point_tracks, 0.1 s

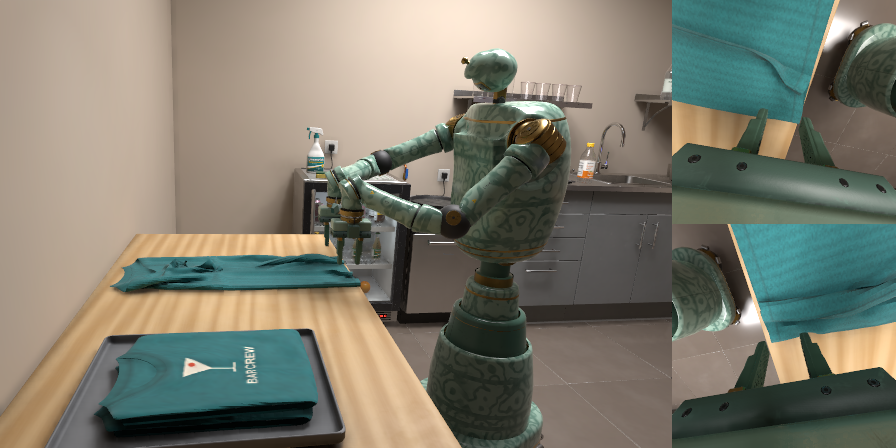R -4 61 1649, -5 97 24, -98 0 -19, 42. L 37 105 1454, -6 97 24, 98 1 21, 42. Base. Camera 523, 5 -97 -24
0: (335.4, 205.9, 1.620)
1: (342.8, 241.2, 1.654)
2: (324.5, 241.3, 1.643)
10: (350.4, 219.1, 1.426)
11: (357.8, 258.9, 1.461)
12: (337.2, 259.0, 1.448)
base: (0.000, 0.000, 0.000)

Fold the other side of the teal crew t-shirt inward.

0: (335.1, 212.0, 1.623)
1: (342.3, 247.2, 1.657)
2: (324.2, 247.3, 1.645)
10: (350.3, 226.9, 1.427)
11: (357.8, 266.5, 1.462)
12: (337.2, 266.7, 1.449)
